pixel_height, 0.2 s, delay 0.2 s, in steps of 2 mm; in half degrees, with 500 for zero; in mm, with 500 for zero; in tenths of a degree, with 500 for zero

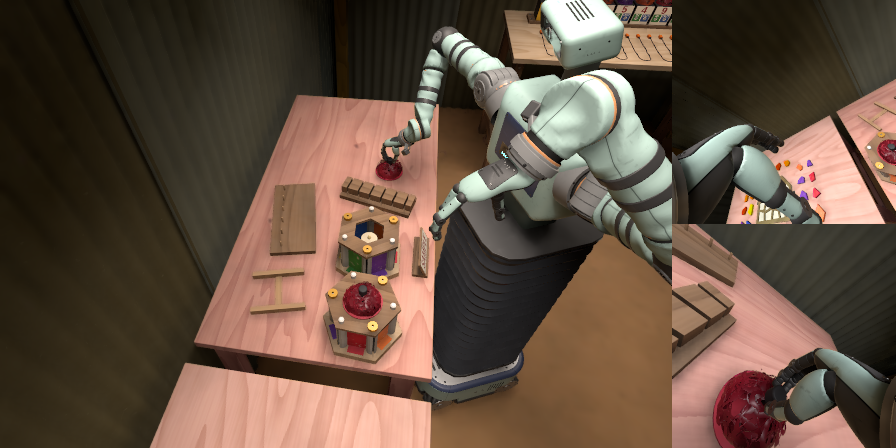R 170 1056 1238, 0 100 0, -78 -1 63, 18, tips 13 24 105, 20 54 106, 5 55 106. L 173 458 395, 0 100 0, 97 0 24, 81, tips 13 10 103, 18 -89 104, 3 -90 105. Base. Camera 1987, -3 76 66, 100 3 0

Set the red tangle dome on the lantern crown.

R389158465500500500482t501518494i499493498m499492497 L467221765500500500500 B500500500
